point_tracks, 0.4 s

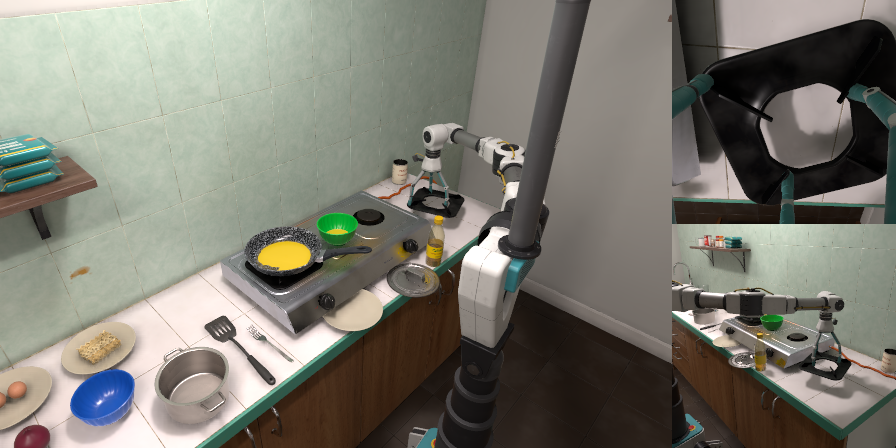R 396 -104 1918, 3 84 54, 95 -19 25, 150, tips 0 -89 199, 64 43 203, -64 43 202. Base. Camera 1040, -1 -84 -54
0: (430.1, 173.3, 1.853)
1: (409.7, 202.2, 1.897)
2: (445.4, 195.0, 1.939)
3: (0.000, -0.089, 0.199)
4: (0.064, 0.043, 0.203)
5: (-0.064, 0.043, 0.202)
base: (0.000, 0.000, 0.000)

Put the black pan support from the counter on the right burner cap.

0: (416.3, 162.4, 1.794)
1: (396.8, 191.6, 1.844)
2: (431.9, 186.1, 1.873)
3: (0.000, -0.070, 0.203)
4: (0.056, 0.031, 0.205)
5: (-0.055, 0.031, 0.204)
